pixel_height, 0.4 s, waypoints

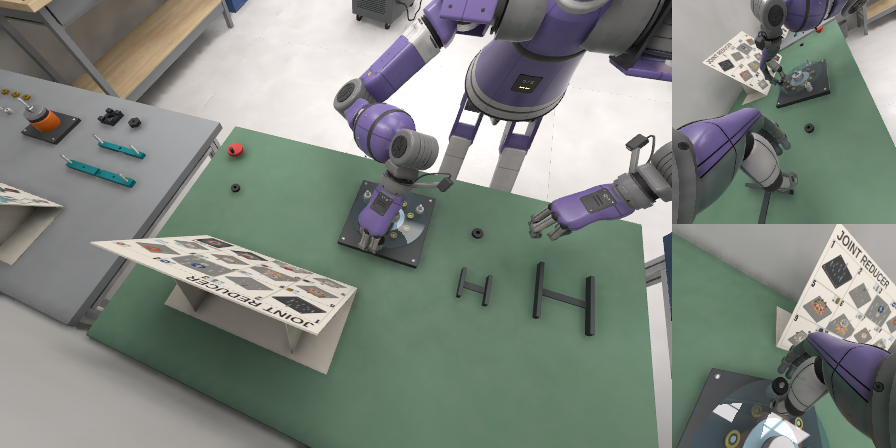R 51 638 307, -1 100 0, -67 0 -74, 37, tips 15 20 125, 24 72 125, 6 72 125, -10 40 66. L 400 594 297, 0 100 0, 99 0 15, 35, tips 15 -22 124, 24 -72 125, 6 -71 125, -10 -40 66. Base. Camera 696, -7 88 48, 100 8 0

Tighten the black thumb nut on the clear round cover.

R378237058500423499499t500501500i500500500m500500500r500500499 L548227102500500500501t500500500r500500500 B500500500
